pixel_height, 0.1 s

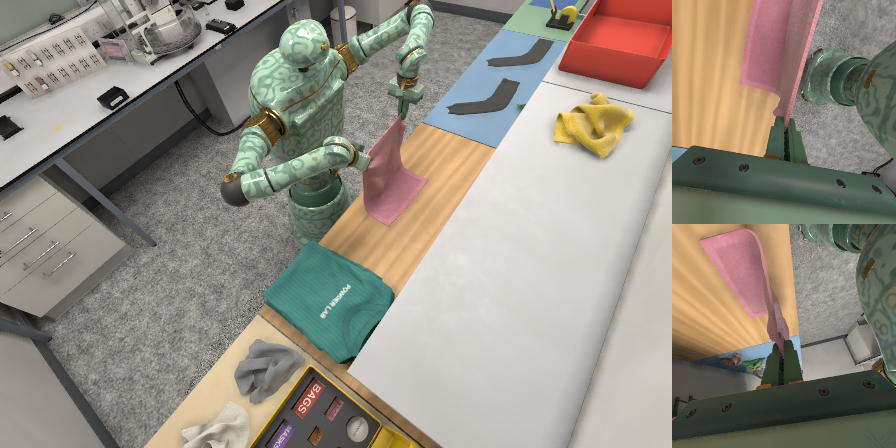R -3 794 784, 37 74 56, -80 -5 60, 3. L 139 782 976, -9 100 -4, -80 -4 60, 3. Base. Camera 1054, -10 82 56, 99 12 0

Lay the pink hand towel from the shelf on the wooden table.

R360163233502500503497 L396118246502500503497 B500500500
